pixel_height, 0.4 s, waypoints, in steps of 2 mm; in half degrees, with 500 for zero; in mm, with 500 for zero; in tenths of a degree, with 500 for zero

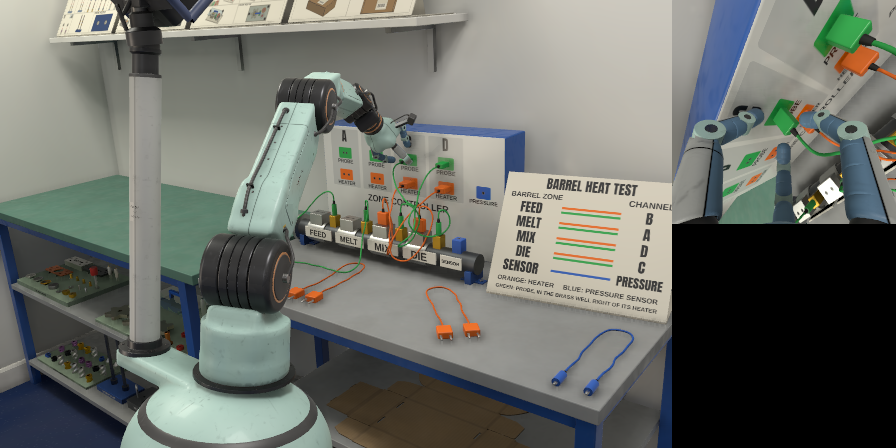R 150 372 1759, 49 65 58, -42 76 -49, 45, tips 0 -35 148, 25 14 146, -25 14 147. Base. Camera 1443, -2 30 95, 100 7 0

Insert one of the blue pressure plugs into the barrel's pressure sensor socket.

R388146553500500500498t500504499i501501501m499501501 B500500500
